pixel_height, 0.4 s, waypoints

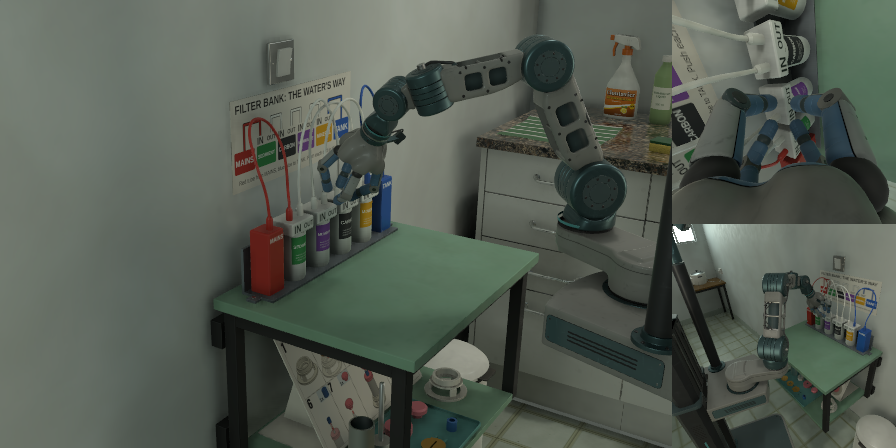R 13 535 1687, -39 83 40, -9 40 -91, 32, tips 0 -26 158, 25 0 157, 0 25 158, -26 0 157. Camera 719, 0 34 94, 100 -1 0

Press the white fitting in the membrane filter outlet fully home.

R327192169500500501499i500500500m500501500r500500500
